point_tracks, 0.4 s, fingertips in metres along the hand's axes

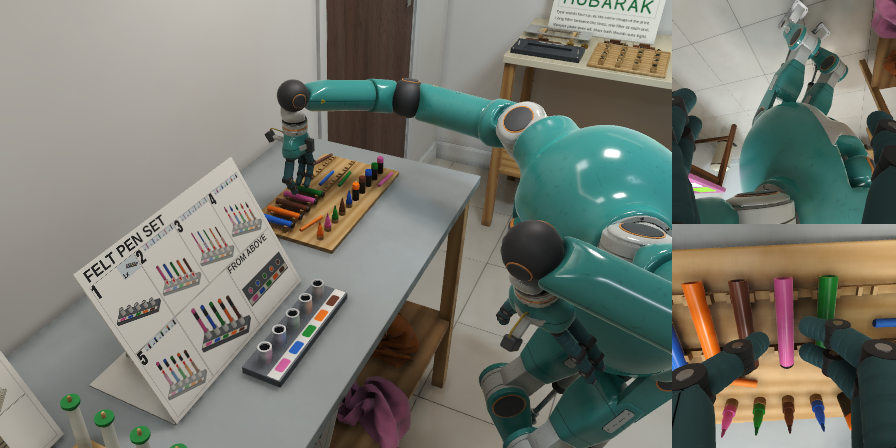R -91 -96 1611, 2 81 58, 44 -53 72, 23, tips 0 -20 145, 12 19 147, -12 19 147. L 305 171 954, 31 60 74, -68 -40 61, 126, tips 0 75 145, 12 -74 147, -12 -74 147. Base. Camera 888, 0 -83 -56
0: (294.8, 140.0, 1.541)
1: (293.4, 187.8, 1.596)
2: (301.7, 179.4, 1.626)
3 thumb: (0.000, -0.020, 0.145)
4 index: (0.012, 0.019, 0.147)
5 middle: (-0.012, 0.019, 0.147)
10: (539.0, 298.9, 0.866)
11: (503.4, 316.9, 0.999)
12: (592.4, 368.3, 0.910)
13 thumb: (0.000, 0.075, 0.145)
14 index: (0.012, -0.074, 0.147)
15 middle: (-0.012, -0.074, 0.147)
base: (0.000, 0.000, 0.000)

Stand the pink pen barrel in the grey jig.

0: (295.0, 150.7, 1.555)
1: (294.5, 196.7, 1.614)
2: (302.0, 188.7, 1.640)
3 thumb: (0.000, -0.016, 0.145)
4 index: (0.012, 0.015, 0.147)
5 middle: (-0.012, 0.015, 0.147)
10: (538.8, 298.9, 0.866)
11: (503.3, 317.0, 0.999)
12: (592.3, 368.4, 0.910)
